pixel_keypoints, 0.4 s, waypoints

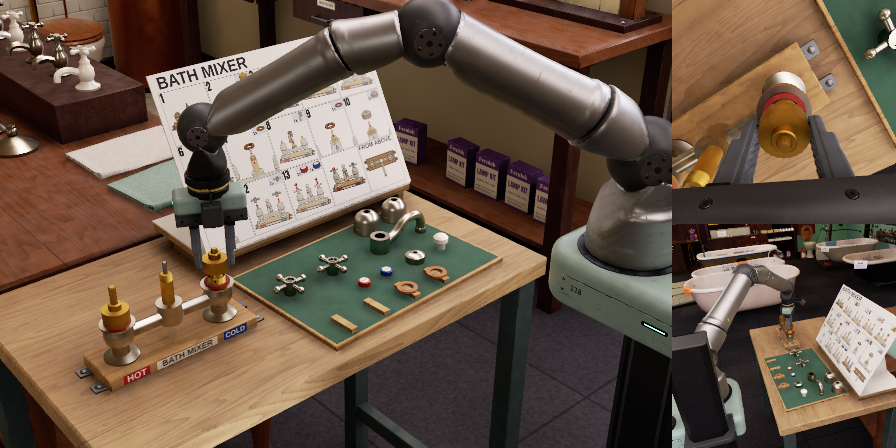R -195 54 1471, 2 88 47, 98 -12 19, 40. Base. Camera 1680, -1 -88 -47

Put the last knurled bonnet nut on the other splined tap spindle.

R374457503364559503394555502 B501500500
